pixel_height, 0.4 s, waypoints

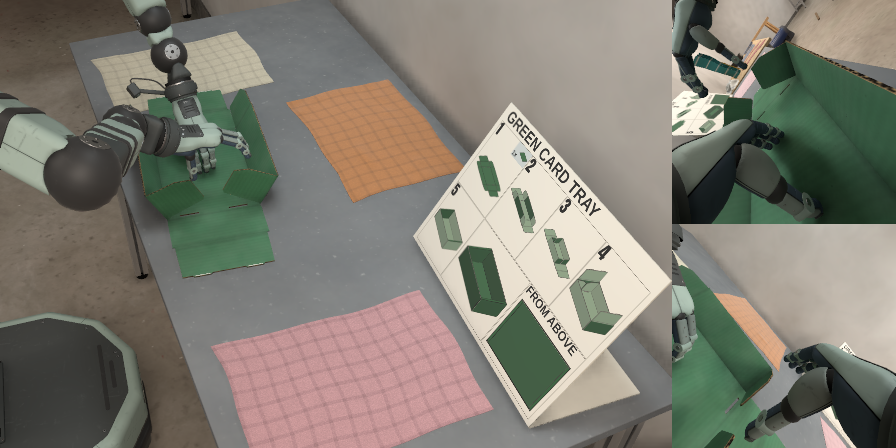R -192 862 1087, 29 94 18, 85 -34 41, 81, tips 13 -11 103, 17 89 104, 3 89 105, -11 90 102. L -267 970 1240, 3 100 -2, -48 4 88, 81, tips 13 11 102, 18 -89 104, 4 -89 105, -11 -90 102. Base. Camera 982, 1 68 73, 100 -2 0

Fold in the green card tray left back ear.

R233152119491503514499t499501500i500500500m500500500 L190159000500500501493t500493502i500500500m501510502r500500500 B500500500
